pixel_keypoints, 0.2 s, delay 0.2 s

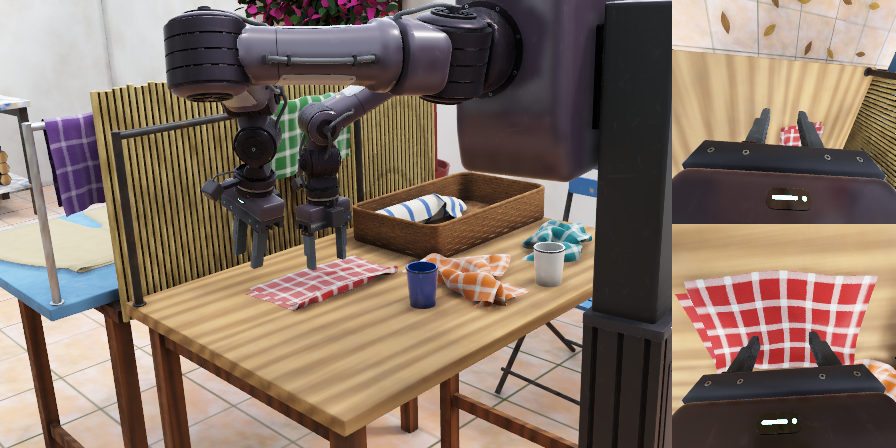R -19 71 1584, 6 95 30, 74 -24 62, 71. L -148 50 1291, -13 87 47, -66 -43 61, 39. Camera 583, -5 -95 -29

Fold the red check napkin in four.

R484488505471579505504562505 L417448500
